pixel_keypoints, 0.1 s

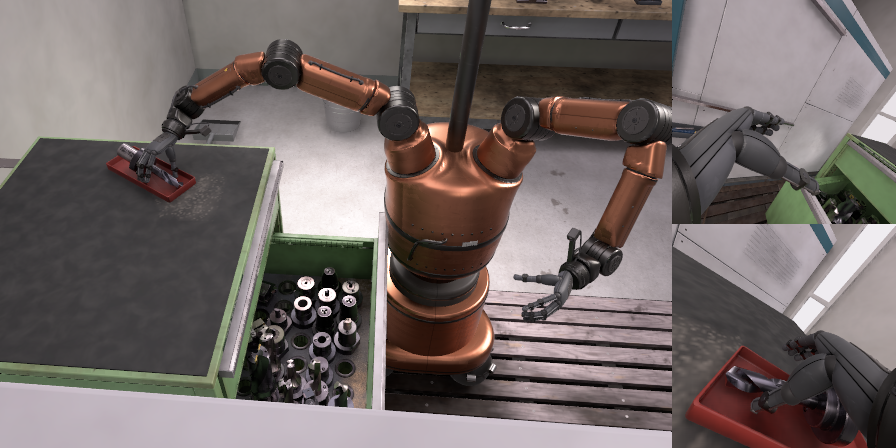R -464 -126 1480, -6 96 29, -62 19 -76, 79, tips 13 -6 104, 17 84 105, 3 87 105, -10 87 103. L 398 148 1192, -98 10 17, 7 -62 78, 81, tips 13 10 103, 18 -89 104, 3 -89 105, -11 -90 102. Camera 1488, 0 -71 -70

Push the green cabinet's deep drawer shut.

R325343486341409484312415488t500506500i500494500m500495500r500496500 L743595500680578500689628500
